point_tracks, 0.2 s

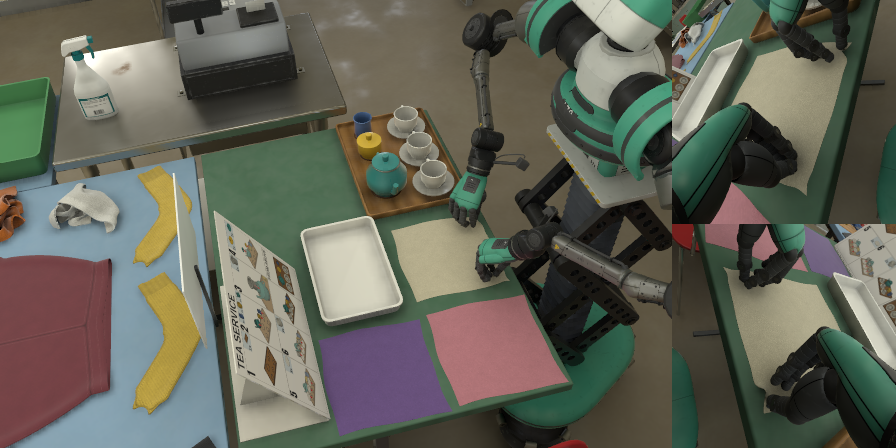R 353 -4 1698, 9 68 73, -53 65 -54, 10, tips 15 23 125, 21 47 125, 4 49 126, -13 47 122, -28 50 109. L 382 113 1586, 7 68 73, 84 35 -41, 0, tips 15 -38 125, 21 -49 125, 4 -49 126, -12 -47 122, -27 -49 109. Base. Camera 1282, -7 -68 -73
0: (473.1, 188.5, 1.610)
1: (472.7, 217.7, 1.706)
2: (467.9, 225.3, 1.690)
3: (0.015, 0.023, 0.125)
4: (0.021, 0.047, 0.125)
5: (0.004, 0.049, 0.126)
6: (-0.013, 0.047, 0.122)
7: (-0.028, 0.050, 0.109)
10: (496.9, 236.6, 1.499)
11: (495.5, 270.9, 1.582)
12: (487.8, 267.8, 1.591)
13: (0.015, -0.038, 0.125)
14: (0.021, -0.049, 0.125)
15: (0.004, -0.049, 0.126)
16: (-0.012, -0.047, 0.122)
17: (-0.027, -0.049, 0.109)
base: (0.000, 0.000, 0.000)

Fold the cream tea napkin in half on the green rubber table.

0: (472.9, 189.2, 1.613)
1: (471.7, 219.6, 1.706)
2: (468.5, 224.6, 1.695)
3: (0.017, 0.047, 0.120)
4: (0.020, 0.040, 0.122)
5: (0.005, 0.045, 0.124)
10: (497.2, 237.9, 1.501)
11: (496.2, 272.1, 1.584)
12: (488.3, 269.0, 1.592)
13: (0.015, -0.046, 0.124)
14: (0.021, -0.047, 0.125)
15: (0.004, -0.050, 0.125)
16: (-0.012, -0.048, 0.122)
